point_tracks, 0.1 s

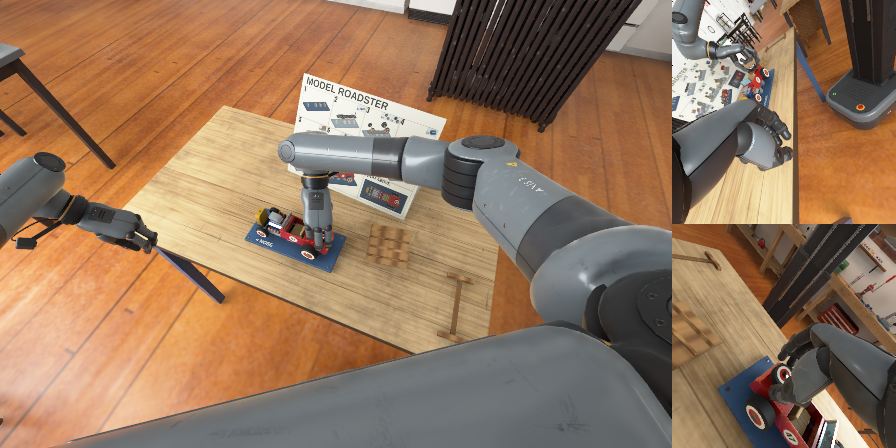R -31 26 744, -1 56 83, 2 83 -56, 40, tips 17 18 124, 26 75 125, 6 75 125, -13 40 67. L -486 56 711, -1 54 84, -100 4 -3, 11, tips 17 -41 123, 25 -68 125, 6 -68 125, -14 -43 56. Base. Head -13 58. Camera 735, 0 -53 -85
0: (321.6, 204.8, 0.644)
1: (323.2, 223.6, 0.760)
2: (323.0, 243.4, 0.727)
3: (0.017, 0.018, 0.124)
4: (0.026, 0.075, 0.125)
5: (0.006, 0.075, 0.125)
6: (-0.013, 0.040, 0.067)
10: (104.9, 218.9, 0.610)
11: (130.9, 246.1, 0.711)
12: (143.7, 245.6, 0.712)
13: (0.017, -0.041, 0.123)
14: (0.025, -0.068, 0.125)
15: (0.006, -0.068, 0.125)
16: (-0.014, -0.043, 0.056)
base: (0.000, 0.000, 0.000)
head: (-0.219, 1.007)

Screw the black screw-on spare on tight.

0: (321.2, 204.4, 0.644)
1: (317.8, 224.6, 0.758)
2: (328.4, 241.9, 0.728)
3: (0.016, 0.018, 0.124)
6: (-0.013, 0.041, 0.066)
10: (105.0, 219.1, 0.610)
11: (131.1, 246.2, 0.710)
12: (143.7, 245.7, 0.711)
14: (0.026, -0.067, 0.125)
16: (-0.013, -0.042, 0.056)
head: (-0.216, 1.006)
